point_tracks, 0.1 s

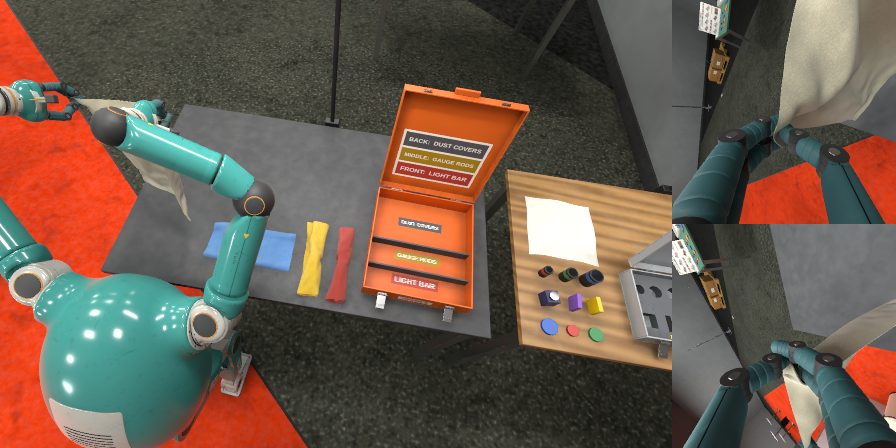R -439 -271 876, -5 -37 93, -32 89 33, 0, tips 0 2 143, 12 -5 143, -12 6 148. L -670 -314 886, 23 -32 92, 2 94 33, 0, tips 0 2 145, 12 -4 147, -12 -3 146. Base. Camera 1124, 5 -46 -89
0: (139.9, 120.5, 0.764)
1: (162.8, 112.2, 0.872)
2: (161.6, 120.0, 0.879)
3: (0.000, 0.002, 0.143)
4: (0.012, -0.005, 0.143)
5: (-0.012, 0.006, 0.148)
10: (24.8, 100.4, 0.776)
11: (75.3, 104.7, 0.889)
12: (73.2, 96.4, 0.883)
13: (0.000, 0.002, 0.145)
14: (0.012, -0.004, 0.147)
15: (-0.012, -0.003, 0.146)
base: (0.000, 0.000, 0.000)

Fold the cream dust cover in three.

3: (0.000, 0.024, 0.127)
4: (0.012, -0.020, 0.133)
5: (-0.012, -0.021, 0.134)
10: (24.8, 100.4, 0.776)
11: (75.3, 104.8, 0.889)
12: (73.2, 96.3, 0.883)
13: (0.000, -0.026, 0.126)
14: (0.012, 0.018, 0.134)
15: (-0.012, 0.019, 0.134)
